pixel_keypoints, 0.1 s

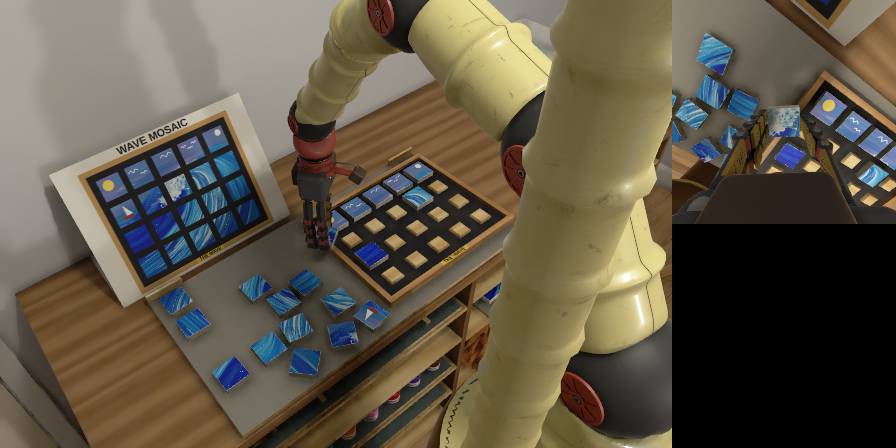R -28 14 1188, 5 71 70, 26 -68 68, 50. Base. Camera 940, -5 -71 -70

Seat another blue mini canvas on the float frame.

R511421523506501526519473518 B500500500
